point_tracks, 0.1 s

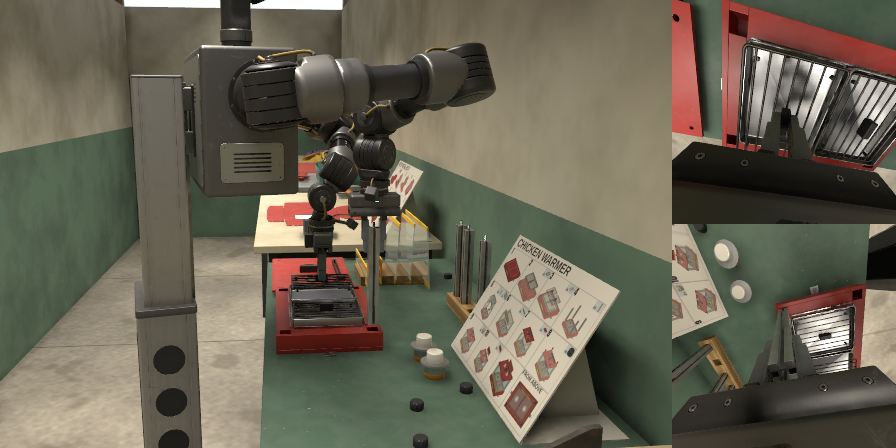R 85 51 1398, 0 98 20, -100 2 -9, 24. L -37 134 1642, 0 98 19, 10 19 -98, 11. Base. Camera 566, 0 -98 -20
0: (373.3, 192.8, 1.375)
1: (382.3, 245.4, 1.400)
2: (363.0, 245.9, 1.396)
10: (321.0, 229.3, 1.619)
11: (321.5, 275.5, 1.627)
12: (320.6, 272.3, 1.657)
base: (0.000, 0.000, 0.000)

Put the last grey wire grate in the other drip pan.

0: (373.2, 192.5, 1.375)
1: (377.2, 245.3, 1.399)
2: (367.9, 245.5, 1.397)
10: (321.1, 232.0, 1.620)
11: (321.4, 277.5, 1.634)
12: (320.8, 275.4, 1.653)
